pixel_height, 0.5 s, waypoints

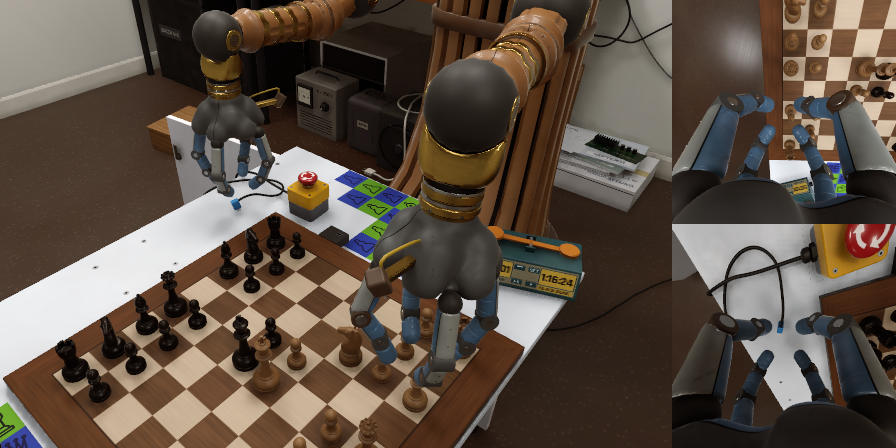R -201 571 915, -1 100 0, -22 0 -98, 54, tips 0 -37 179, 36 0 179, 0 36 179, -37 0 179. L 93 479 402, -9 98 -15, -99 -10 -7, 46, tips 0 33 179, 33 0 179, 0 -33 179, -33 0 178. Camera 653, 0 60 80, 100 0 0

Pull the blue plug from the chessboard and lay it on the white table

R232156132501500499501t500500500i500500501m500501500r500500500 L417349174500500500501i500500500m500499499r500500500
